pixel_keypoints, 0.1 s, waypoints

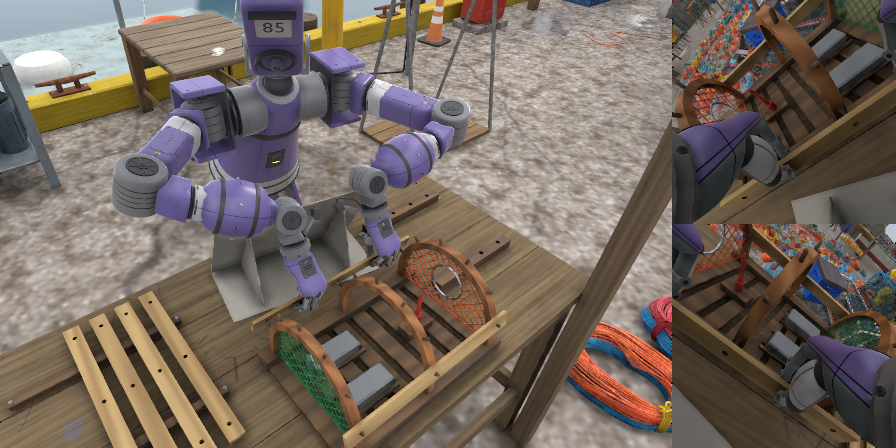R -70 170 1119, -23 62 75, 61 70 -38, 3, tips 15 35 124, 21 53 125, 4 53 125, -13 53 121. L 93 89 1221, -16 53 83, -61 -72 34, 3, tips 15 -36 125, 22 -53 126, 4 -55 125, -13 -54 122. Base. Camera 962, 2 -77 -64

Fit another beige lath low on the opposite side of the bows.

R480568498468608496472615499t502518494i499491496m500492496r500497499 L547517498535550497539557498t503477491i498511496m500502499r501506497 B500500500
